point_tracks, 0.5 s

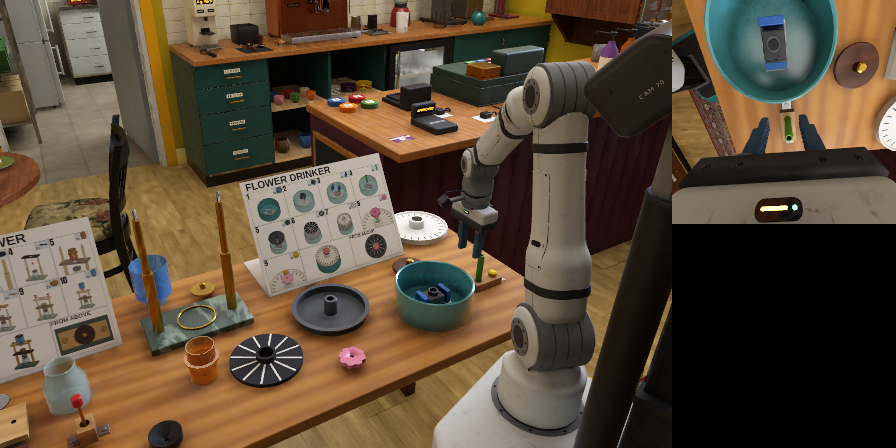R 328 59 1311, 1 88 48, -47 -42 78, 42. Base. Camera 818, -1 -88 -48
0: (474.0, 203.3, 1.254)
1: (477.2, 253.0, 1.287)
2: (460.4, 241.6, 1.335)
base: (0.000, 0.000, 0.000)

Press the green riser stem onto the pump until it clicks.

0: (489.0, 199.4, 1.282)
1: (491.7, 248.0, 1.316)
2: (474.6, 237.0, 1.364)
